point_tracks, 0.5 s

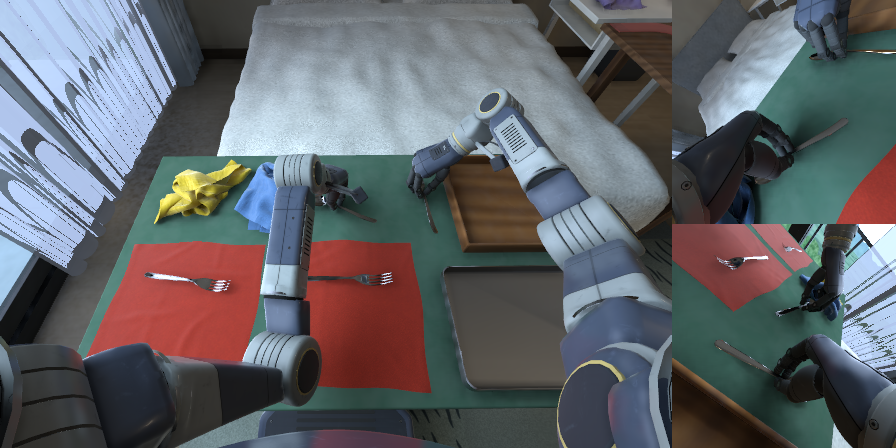R 220 -82 754, 3 55 83, -99 13 -5, 2, tips 15 39 124, 24 55 125, 7 56 125, -10 41 58, -21 41 52. L -1 -51 733, 0 55 83, -41 76 -50, 1, tips 15 -38 124, 23 -55 125, 7 -54 125, -10 -42 56, -21 -41 51. Base. Head 0 57. Camera 1402, 0 -56 -83
0: (434.3, 154.9, 0.654)
1: (426.9, 189.7, 0.755)
2: (418.4, 190.8, 0.754)
3: (0.015, 0.039, 0.124)
4: (0.024, 0.055, 0.125)
5: (0.007, 0.056, 0.125)
6: (-0.010, 0.041, 0.058)
7: (-0.021, 0.041, 0.052)
10: (334.1, 167.1, 0.633)
11: (332.6, 205.2, 0.728)
12: (336.2, 198.8, 0.738)
13: (0.015, -0.038, 0.124)
14: (0.023, -0.055, 0.125)
15: (0.007, -0.054, 0.125)
16: (-0.010, -0.042, 0.056)
17: (-0.021, -0.041, 0.051)
base: (0.000, 0.000, 0.000)
head: (-0.001, 0.999)

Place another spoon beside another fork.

0: (438.8, 142.4, 0.625)
1: (430.1, 180.4, 0.725)
2: (422.0, 181.4, 0.724)
3: (0.016, 0.049, 0.120)
4: (0.023, 0.050, 0.124)
5: (0.006, 0.050, 0.123)
6: (-0.011, 0.042, 0.057)
10: (334.2, 154.9, 0.604)
11: (332.6, 196.0, 0.699)
12: (336.2, 189.9, 0.709)
13: (0.016, -0.050, 0.120)
14: (0.022, -0.049, 0.123)
15: (0.006, -0.049, 0.123)
17: (-0.021, -0.042, 0.050)
